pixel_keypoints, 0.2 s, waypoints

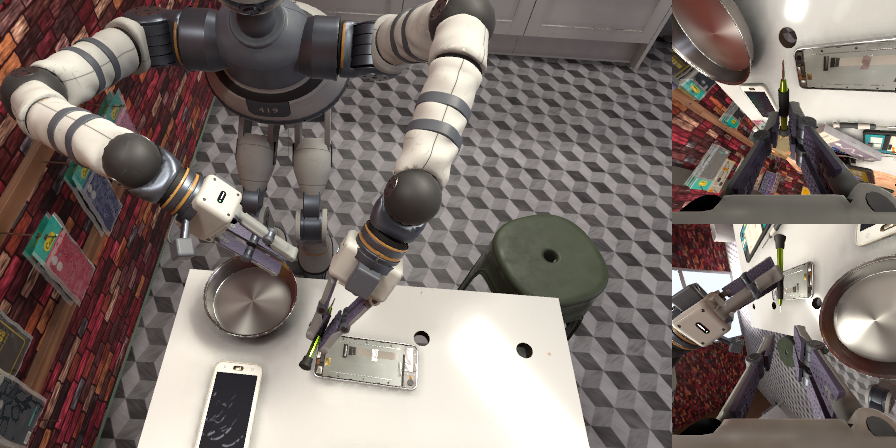R -83 43 709, 75 53 41, -62 33 71, 24. L -18 149 684, -48 79 38, 86 50 7, 11. Camera 745, 2 -59 -81

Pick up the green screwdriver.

R380499513460553495446568498 L536525516490621513479612507
